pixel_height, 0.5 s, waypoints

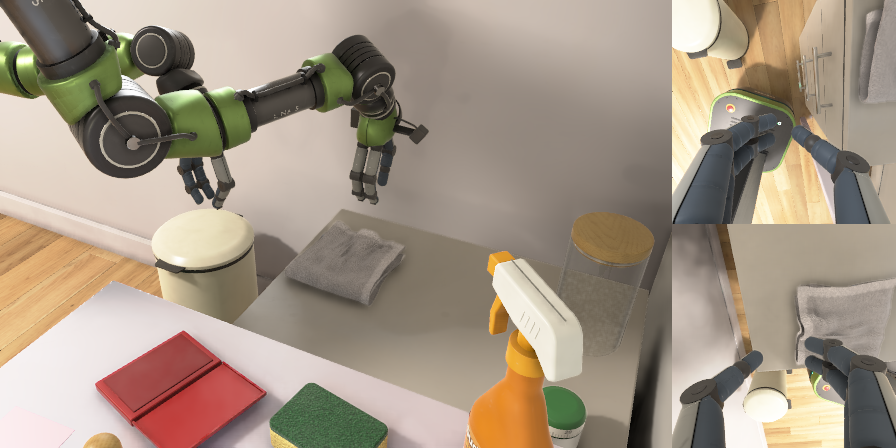R 66 531 929, -1 100 -1, -45 -1 -89, 45, tips 0 -32 145, 12 31 146, -12 30 147. L -206 526 888, 0 100 0, 75 0 -66, 16, tips 0 17 146, 12 -16 147, -12 -16 146. Camera 639, 0 55 84, 100 0 0

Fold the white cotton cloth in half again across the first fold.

R385226055486500507484t500510499i500491499m500491499 L209195113500500500501t500500500i500500500m500500500
